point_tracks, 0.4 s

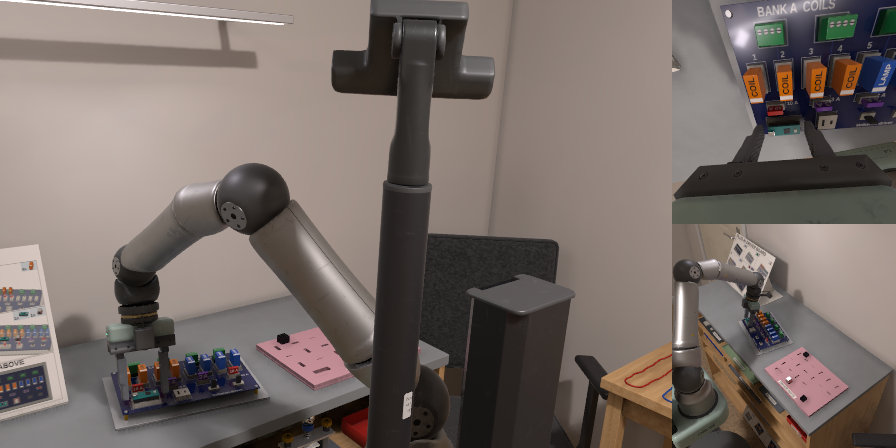R -340 294 1108, 8 100 0, 90 -7 44, 57. Base. Camera 625, 4 -97 -25
0: (138.8, 320.9, 1.108)
1: (121.5, 392.2, 1.091)
2: (166.0, 384.1, 1.125)
base: (0.000, 0.000, 0.000)

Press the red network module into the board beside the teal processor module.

0: (139.1, 309.2, 1.104)
1: (121.6, 380.6, 1.087)
2: (166.3, 372.9, 1.121)
